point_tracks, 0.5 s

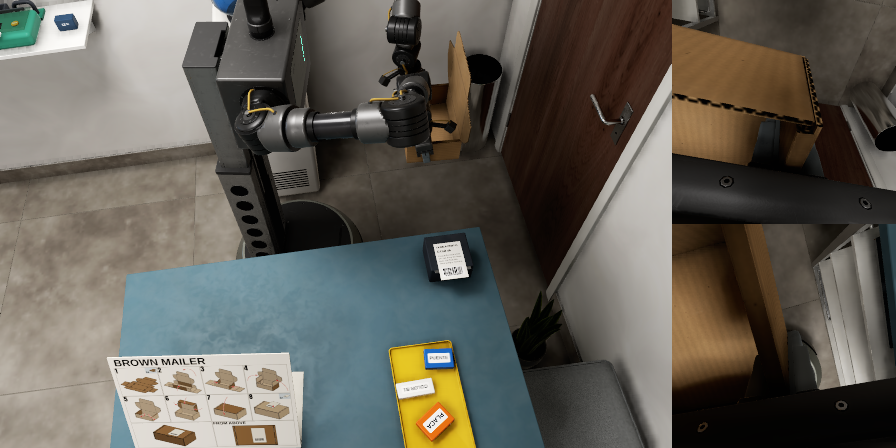R 268 -201 1696, 25 52 82, 5 84 -54, 9. L 255 -394 1820, 24 51 83, -5 -84 53, 9. Base. Camera 1489, -7 -53 -84
0: (420.1, 129.4, 1.597)
1: (424.5, 151.9, 1.703)
2: (425.8, 159.4, 1.688)
10: (409.7, 72.6, 1.721)
11: (414.2, 96.6, 1.828)
12: (415.3, 103.2, 1.813)
base: (0.000, 0.000, 0.000)

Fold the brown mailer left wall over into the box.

0: (419.7, 129.8, 1.595)
1: (424.4, 153.3, 1.699)
2: (425.3, 158.5, 1.689)
10: (409.6, 73.2, 1.720)
11: (414.3, 97.9, 1.824)
12: (415.1, 102.5, 1.814)
base: (0.046, 0.000, -0.002)
